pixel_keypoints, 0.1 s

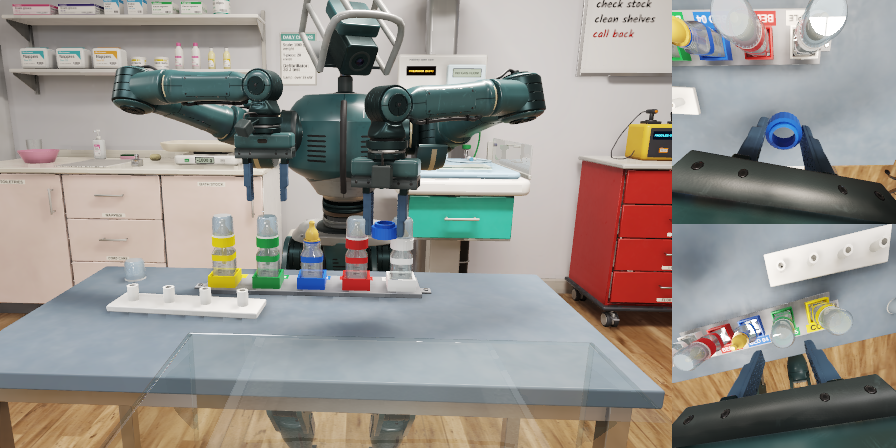R -138 -59 972, 0 98 21, -100 -1 8, 56. L 84 8 845, 0 97 22, 96 6 -28, 44. Base. Camera 354, 1 -98 -22

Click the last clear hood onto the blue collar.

R396369513417459512381458513 L521385548535484556506484537 B500500500
